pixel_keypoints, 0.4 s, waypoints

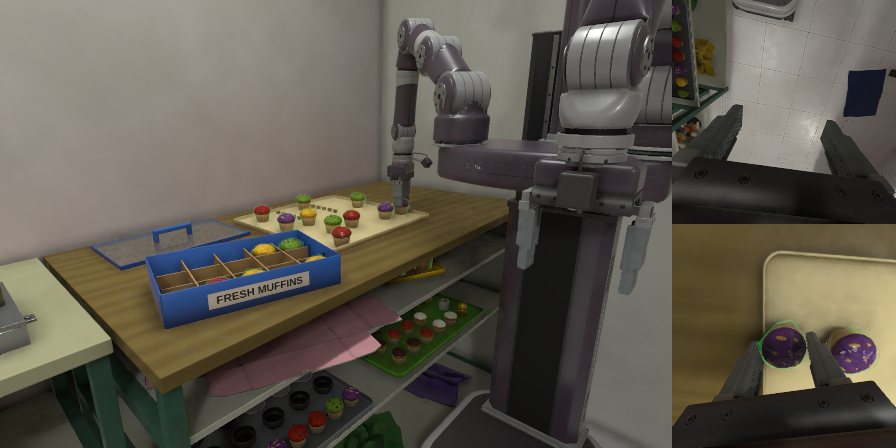R 215 -77 1347, 2 96 28, -49 25 -83, 52. L 273 50 470, 2 96 28, 72 18 -67, 94. Base. Camera 358, -2 -96 -28

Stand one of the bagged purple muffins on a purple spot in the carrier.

R565402497568453494561459500 L751408500794584500684546500 B500500500
